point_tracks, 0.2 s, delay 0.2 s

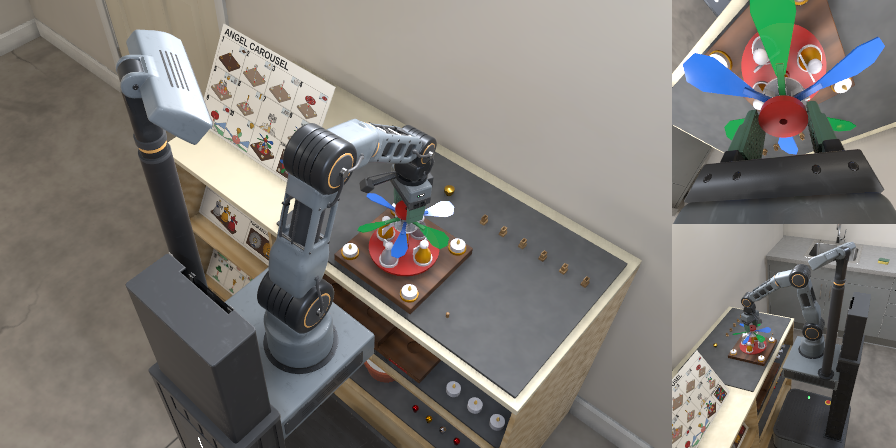R 164 -38 1647, 1 66 75, -38 -69 61, 53. Base. Camera 1421, -2 -65 -76
0: (411.0, 168.6, 1.557)
1: (414.7, 217.4, 1.625)
2: (400.4, 195.5, 1.670)
base: (0.000, 0.000, 0.000)

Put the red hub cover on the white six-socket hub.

0: (410.8, 171.0, 1.562)
1: (414.0, 218.8, 1.632)
2: (400.7, 198.4, 1.674)
